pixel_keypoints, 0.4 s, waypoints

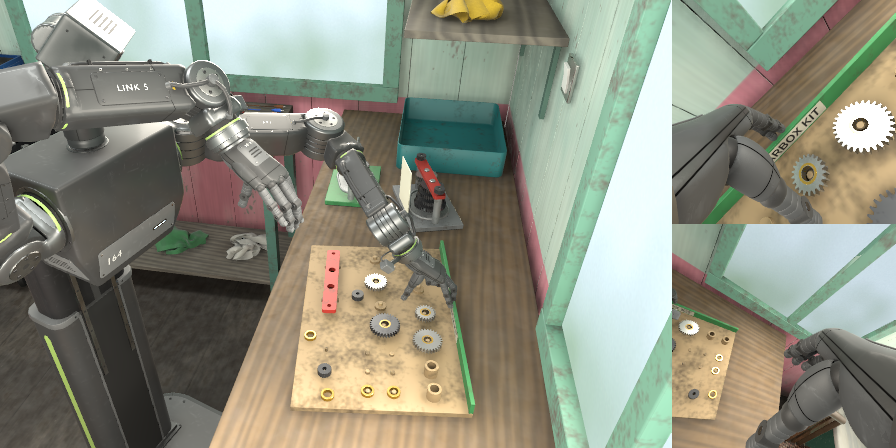R -102 -21 841, -1 82 57, 89 27 -37, 81, tips 13 -10 103, 18 89 104, 3 90 105, -11 90 102, -24 88 86. L 197 162 1186, -1 82 58, -99 -10 13, 81, tips 13 10 103, 20 -89 104, 5 -89 106, -8 -34 56, -18 -33 50. Base. Camera 883, 0 -82 -57

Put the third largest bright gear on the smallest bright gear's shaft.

R428372500 L595565517570624515607631517t500488501i500513501m500514500r500500500l500500499 B500500500
